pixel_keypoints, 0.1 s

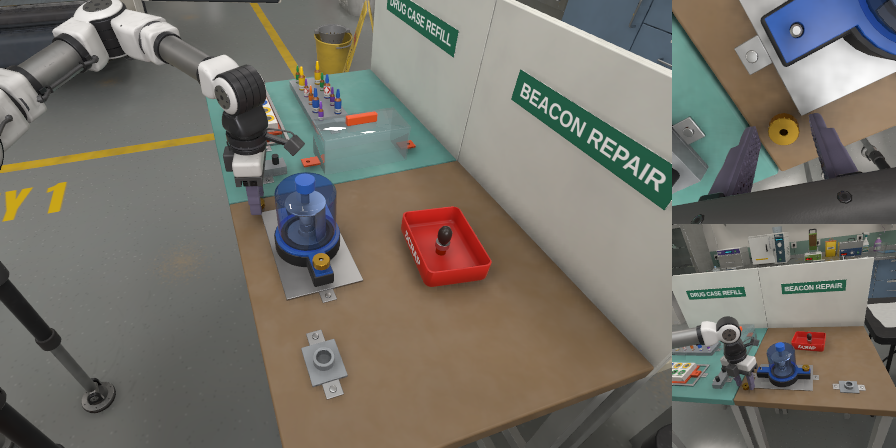R -154 -48 817, -1 73 68, 6 68 -73, 46. Camera 1322, 1 -74 -68

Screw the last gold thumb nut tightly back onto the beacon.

R412384501421453489419472513
